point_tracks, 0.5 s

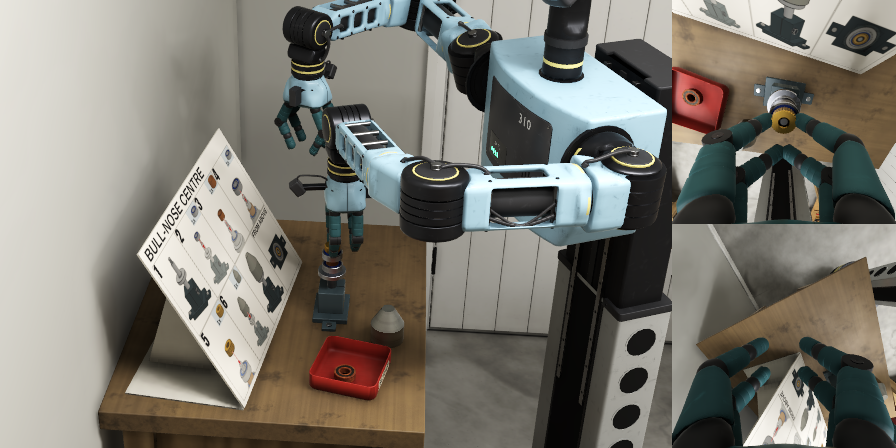R -53 -153 2014, -2 86 51, 87 27 -42, 31, tips 18 -23 131, 19 24 131, -19 24 131, -19 -24 131. L 13 34 1831, -2 86 52, -9 -52 85, 19, tips 19 17 131, 19 -18 131, -19 -6 127, -19 5 127. Base. Camera 1108, 2 -86 -52
0: (306.8, 80.3, 1.953)
1: (294.9, 137.0, 2.025)
2: (318.4, 143.5, 2.004)
3: (0.018, -0.023, 0.131)
4: (0.019, 0.024, 0.131)
5: (-0.019, 0.024, 0.131)
6: (-0.019, -0.024, 0.131)
10: (344.3, 180.8, 1.769)
11: (341.5, 237.1, 1.847)
12: (343.6, 249.4, 1.814)
13: (0.019, 0.017, 0.131)
14: (0.019, -0.018, 0.131)
15: (-0.019, -0.006, 0.127)
16: (-0.019, 0.005, 0.127)
base: (0.000, 0.000, 0.000)

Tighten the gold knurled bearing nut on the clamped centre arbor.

0: (306.7, 80.4, 1.953)
1: (294.9, 137.0, 2.025)
2: (318.4, 143.5, 2.004)
3: (0.018, -0.024, 0.131)
10: (336.0, 186.3, 1.752)
11: (341.9, 248.1, 1.817)
12: (328.0, 250.1, 1.811)
13: (0.019, 0.001, 0.124)
14: (0.019, 0.006, 0.120)
15: (-0.019, 0.004, 0.122)
16: (-0.019, -0.005, 0.122)
